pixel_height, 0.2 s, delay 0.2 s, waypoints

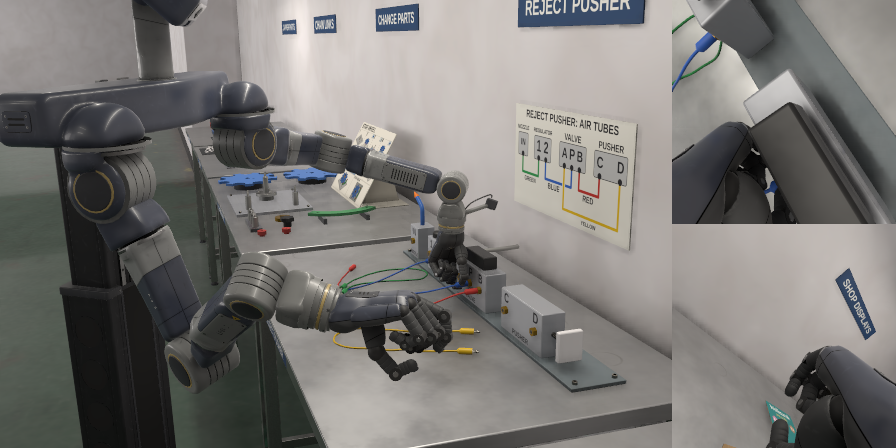R 101 403 838, 57 79 -22, 81 -58 2, 14, tips 17 26 106, 17 67 107, 6 44 75, -10 40 66, -22 39 59. L 265 585 1603, 16 82 -55, 27 -57 -77, 1, tips 15 -36 105, 18 -59 109, 7 -45 62, -10 -43 56, -22 -42 51. Base. Camera 631, -1 25 97, 100 4 0

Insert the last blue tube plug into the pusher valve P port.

R430364228501500500500t500500499i500500500m500500499r500500500l500500500 L457284054500499500510t502508501i499493499m500501506r500501504l500502503 B500500500
